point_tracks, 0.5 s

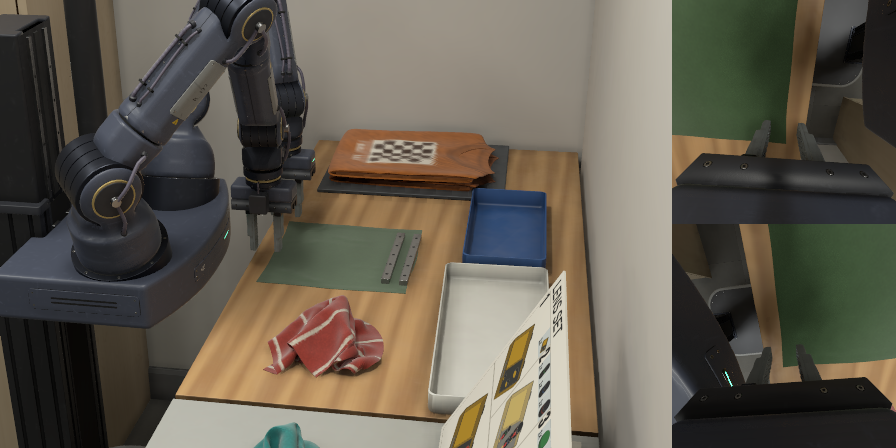R -128 36 1963, 1 91 41, 98 7 -19, 34. L -97 -29 2105, 1 91 42, -98 -7 18, 37. Base. Camera 893, -1 -91 -41
0: (262.5, 181.7, 1.914)
1: (250.9, 241.4, 1.968)
2: (279.6, 243.6, 1.958)
10: (283.5, 150.7, 2.055)
11: (271.2, 207.1, 2.110)
12: (299.5, 209.1, 2.099)
base: (0.000, 0.000, 0.000)

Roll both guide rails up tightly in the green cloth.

0: (262.9, 191.3, 1.919)
1: (251.3, 250.8, 1.974)
2: (281.5, 252.8, 1.963)
10: (283.3, 160.1, 2.061)
11: (273.6, 216.4, 2.115)
12: (298.7, 217.9, 2.105)
